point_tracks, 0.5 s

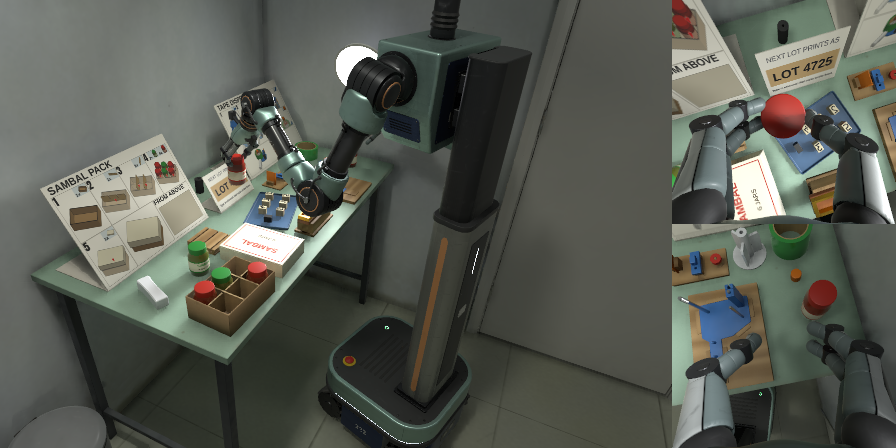R 100 -313 1804, -53 50 69, 54 -43 72, 50, tips 0 -34 145, 12 33 147, -12 33 146. L -307 -206 1468, -40 54 74, 70 -35 62, 39, tips 0 28 145, 12 -27 146, -12 -28 146. Base. Camera 847, 6 -84 -54
0: (379.9, 120.4, 1.722)
1: (356.7, 143.7, 1.779)
2: (365.9, 138.2, 1.830)
3: (0.000, -0.034, 0.145)
4: (0.012, 0.033, 0.147)
5: (-0.012, 0.033, 0.146)
10: (245.8, 130.1, 1.379)
11: (243.7, 154.2, 1.487)
12: (227.9, 159.1, 1.450)
13: (0.000, 0.028, 0.145)
14: (0.012, -0.027, 0.146)
15: (-0.012, -0.028, 0.146)
base: (0.000, 0.000, 0.000)

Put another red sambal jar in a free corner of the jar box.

0: (380.1, 120.4, 1.722)
1: (356.8, 143.6, 1.779)
2: (366.0, 138.1, 1.830)
5: (-0.012, 0.032, 0.146)
10: (246.0, 129.9, 1.378)
11: (242.0, 154.6, 1.482)
12: (230.0, 158.3, 1.454)
13: (0.000, 0.006, 0.136)
14: (0.012, -0.010, 0.141)
15: (-0.012, -0.010, 0.141)
base: (-0.060, -0.013, 0.260)
